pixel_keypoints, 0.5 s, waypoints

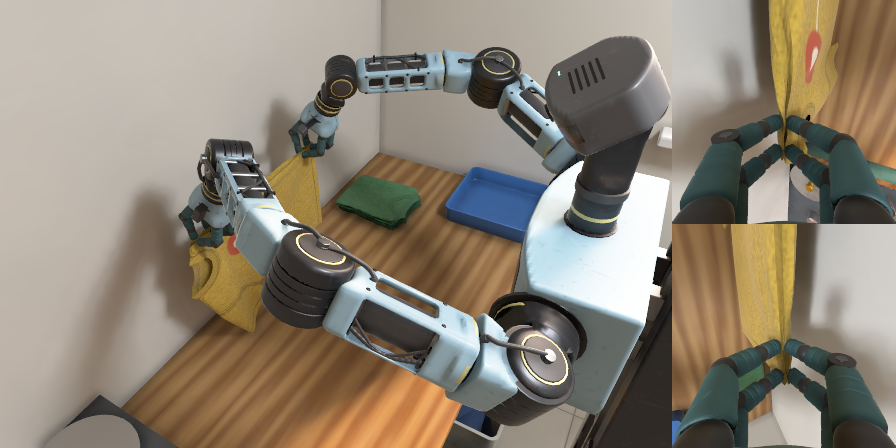R -70 -179 1228, -36 54 76, -77 -63 8, 0, tips 18 -9 128, 19 7 129, -19 10 129, -19 -8 128. L -253 17 999, -37 54 76, 77 63 -8, 1, tips 18 9 128, 19 -8 129, -19 -8 129, -19 8 129. Base. Camera 987, -4 -77 -63

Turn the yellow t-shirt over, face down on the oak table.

R483321492467377493462371492t500525484i500464470m500461469r500537470 L377446489366504491360496490t500475484i500537470m500538468r500463469 B500500500
